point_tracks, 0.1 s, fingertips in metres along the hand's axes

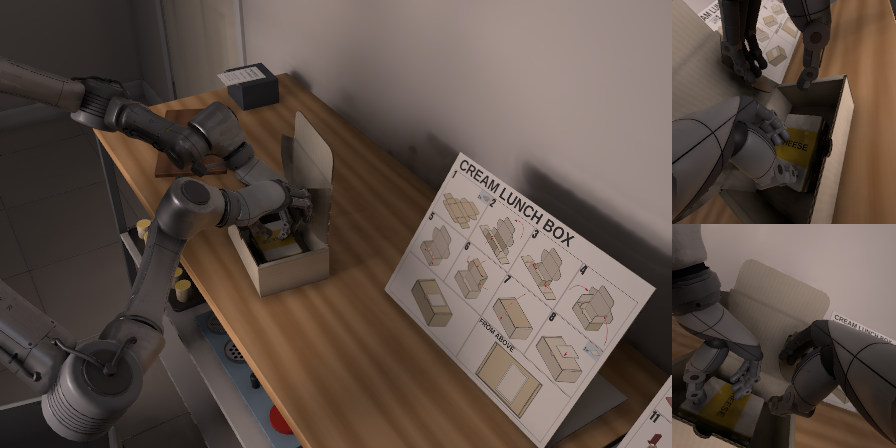R -99 -9 1311, 29 45 85, 82 -57 1, 58, tips 13 14 134, 25 87 135, 7 89 136, -11 87 131. L -132 9 1413, 0 79 61, -94 -21 27, 40, tips 14 -23 134, 24 -80 135, 7 -80 135, -12 -80 131. Base. Camera 920, 0 -80 -60
0: (256.9, 186.8, 1.209)
1: (264.5, 230.1, 1.310)
2: (298.9, 206.6, 1.311)
3 thumb: (0.013, 0.014, 0.134)
4 index: (0.025, 0.087, 0.135)
5 middle: (0.007, 0.089, 0.136)
6 ring: (-0.011, 0.087, 0.131)
10: (265.8, 178.0, 1.340)
11: (255.6, 224.5, 1.421)
12: (283.0, 230.9, 1.405)
13 thumb: (0.014, -0.023, 0.134)
14 index: (0.024, -0.080, 0.135)
15 middle: (0.007, -0.080, 0.135)
16 ring: (-0.012, -0.080, 0.131)
base: (0.000, 0.000, 0.000)

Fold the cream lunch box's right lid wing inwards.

0: (238.6, 180.9, 1.191)
1: (244.1, 229.7, 1.286)
2: (280.3, 207.4, 1.292)
3 thumb: (0.013, 0.015, 0.135)
4 index: (0.025, 0.087, 0.136)
5 middle: (0.007, 0.088, 0.136)
6 ring: (-0.011, 0.088, 0.131)
10: (265.5, 181.1, 1.346)
11: (254.7, 227.1, 1.427)
12: (283.2, 233.8, 1.410)
13 thumb: (0.014, -0.020, 0.135)
14 index: (0.025, -0.080, 0.136)
15 middle: (0.007, -0.080, 0.136)
16 ring: (-0.012, -0.081, 0.131)
